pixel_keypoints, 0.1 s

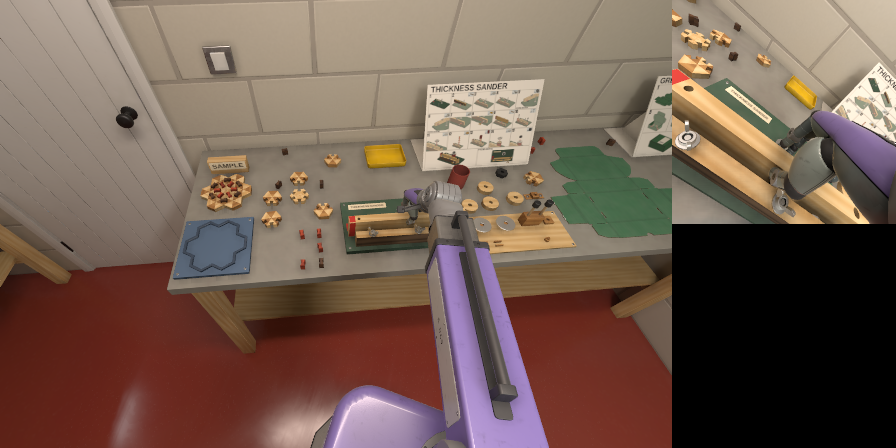R 217 -23 942, -2 62 78, -10 -78 62, 21, tips 16 29 122, 24 65 123, 6 65 123, -8 29 65, -16 31 57. Base. Camera 828, 0 -60 -80

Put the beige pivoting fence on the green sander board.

R579447504571494509568484499t503521493i498487497m500491496r500500498l501500501 B500500500
